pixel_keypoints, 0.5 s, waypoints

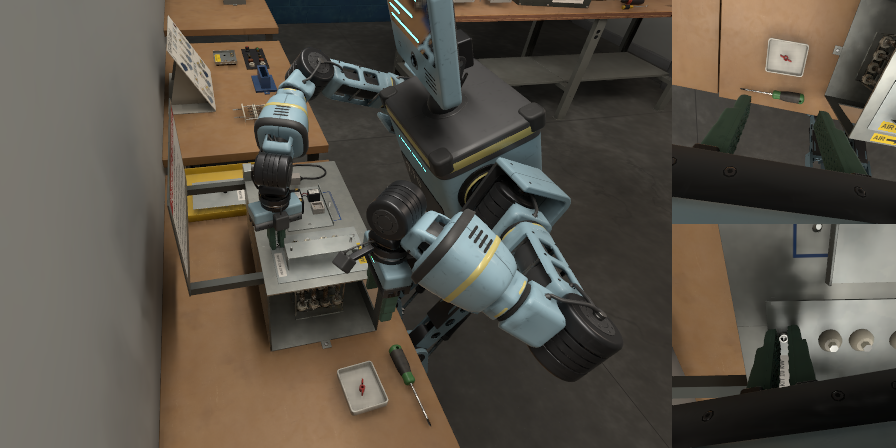R -141 45 1056, -6 75 66, 89 -26 38, 10. L 77 134 796, -6 74 67, -26 -66 71, 64. Base. Camera 1715, 6 -75 -66

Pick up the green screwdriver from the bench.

R438467499431532494447520506 L551540501534583500549637500 B500500500
